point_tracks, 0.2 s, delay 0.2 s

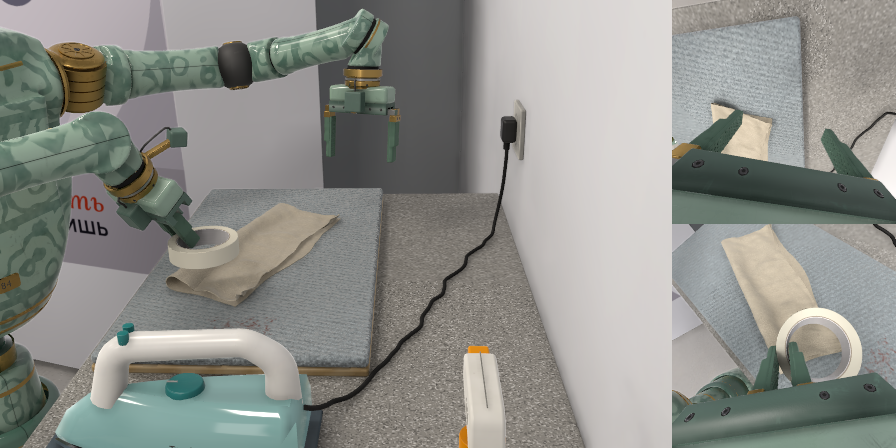R -223 18 1112, 38 59 71, 78 21 -59, 15. L 45 -131 1385, -2 97 25, 91 12 -40, 110. Camera 527, -4 -93 -37
0: (137.5, 184.3, 1.026)
1: (176.0, 232.5, 1.122)
2: (191.8, 237.7, 1.101)
10: (361.5, 85.4, 1.356)
11: (392.8, 154.6, 1.360)
12: (327.7, 148.7, 1.411)

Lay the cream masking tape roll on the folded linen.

0: (175.5, 172.3, 1.113)
1: (209.7, 218.1, 1.207)
2: (222.8, 222.0, 1.189)
10: (361.4, 85.4, 1.356)
11: (392.7, 154.5, 1.360)
12: (327.5, 148.7, 1.411)
